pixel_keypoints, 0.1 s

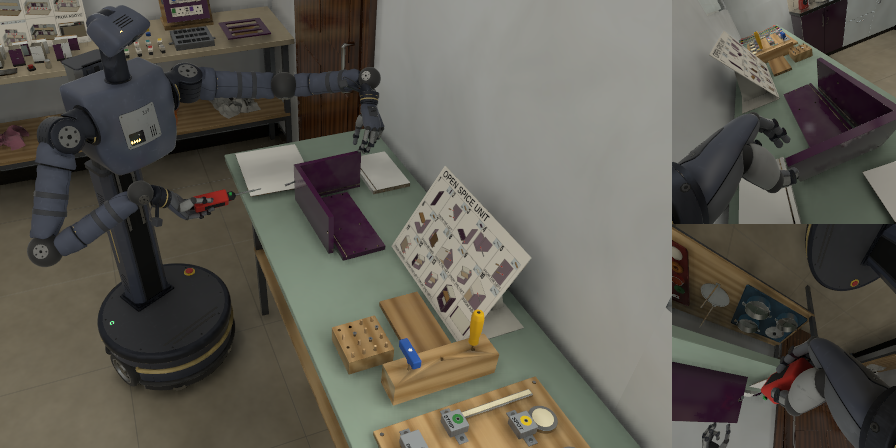R -397 -61 1916, 94 -21 28, -12 57 81, 27, tips 15 26 123, 22 62 124, 1 74 126, -13 72 121, -28 66 109. L 76 -260 2018, -32 81 49, -39 -58 72, 40, tips 15 -20 124, 23 -74 125, 6 -75 125, -10 -40 66, -21 -39 60. Base. Camera 2086, 1 -78 -63

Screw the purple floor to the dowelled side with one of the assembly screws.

R335482500373465503374474497t504544478i498483493m503474490r502490497l501499500 L532339504517382502524393505t500500500i500500500m500501500r500500500l500500501 B500500500
